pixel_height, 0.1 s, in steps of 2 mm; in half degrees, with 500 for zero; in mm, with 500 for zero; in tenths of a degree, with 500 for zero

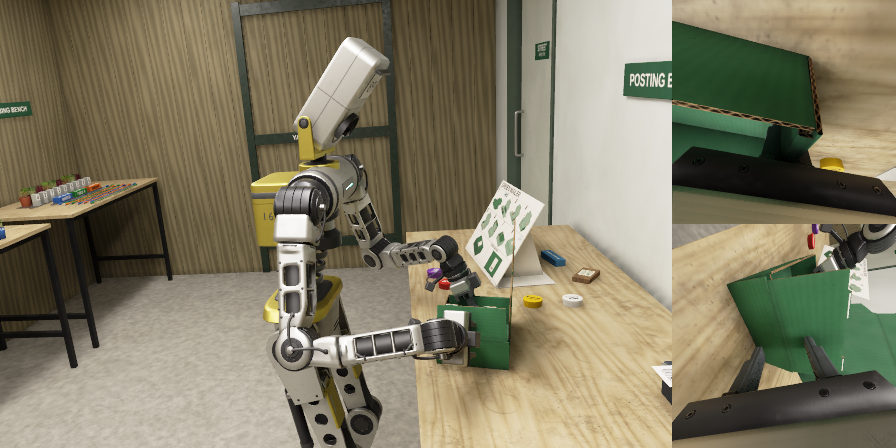R 257 582 1109, 47 45 76, 15 -89 44, 55. L 346 651 1381, 42 90 -14, 32 0 95, 9. Base. Camera 1476, -2 25 97, 100 8 0

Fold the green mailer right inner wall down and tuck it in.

R470335448499499500501 L479313413500500500491 B500500500
